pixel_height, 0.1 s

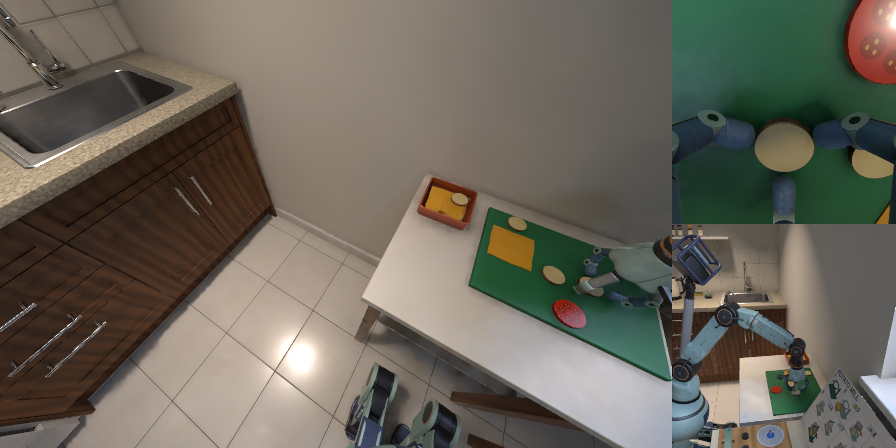R 576 495 173, 0 100 0, -69 0 72, 48, tips 0 -32 133, 27 16 133, -27 16 133. Base. Camera 514, 0 82 57, 100 0 0

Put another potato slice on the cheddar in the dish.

R588287012500500500499t500500500i500500500m500500500
